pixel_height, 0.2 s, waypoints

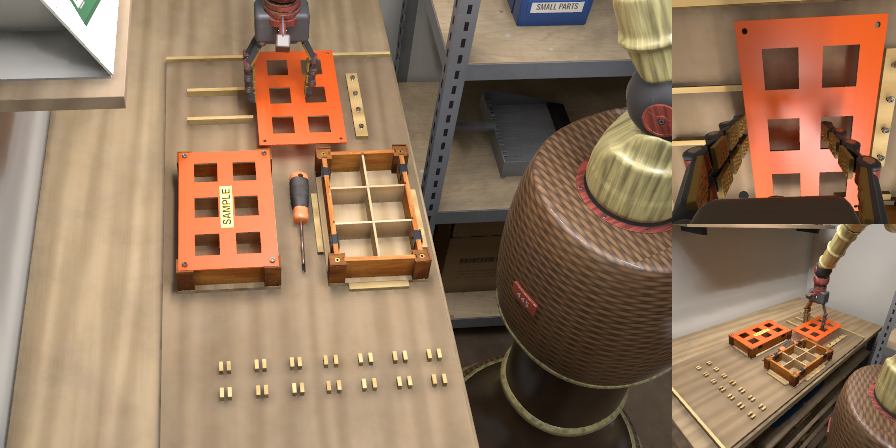R -40 1139 1313, -1 100 0, 99 1 11, 89. Base. Camera 1208, 4 75 66, 100 -5 0

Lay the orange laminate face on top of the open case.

R283078102499500501488 B500500500
